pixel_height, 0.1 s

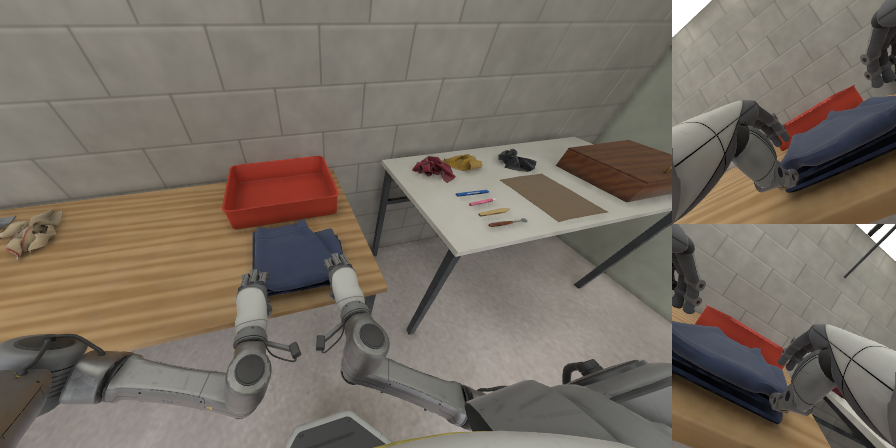R -13 547 366, -22 71 67, -12 -70 70, 45, tips 14 20 134, 25 81 135, 7 82 135, -11 82 132. L -191 549 322, -12 71 70, 22 70 -68, 46, tips 13 -20 134, 25 -82 136, 6 -82 135, -12 -82 131. Base. Head -14 43. Camera 630, 0 69 73, 100 0 0

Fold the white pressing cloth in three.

R331277086500500500499t500500500i500501500m500500500r500500500 L264292085500500500501t500501500i500500500m500500500r500500500
